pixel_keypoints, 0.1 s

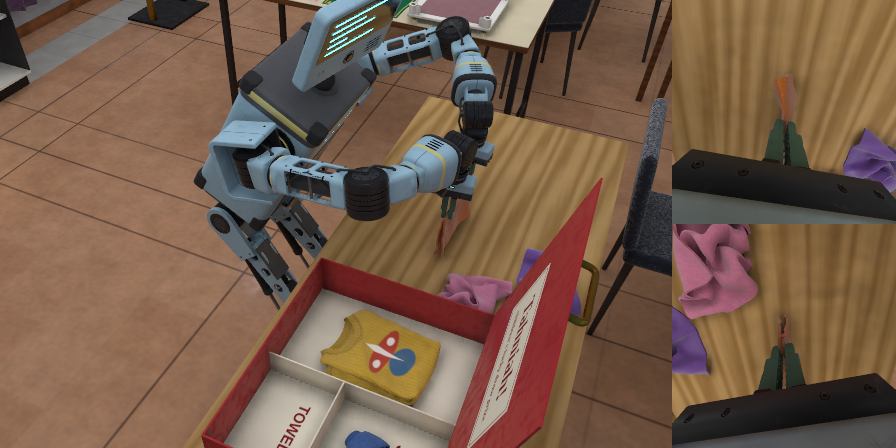R 294 -28 1679, -2 75 66, -95 -22 23, 6. L 367 -131 1793, 0 74 67, 86 34 -37, 4. Base. Camera 2056, 0 -74 -67

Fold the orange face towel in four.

R623439502622494501610490502 L640386502636439502631437500 B500500500
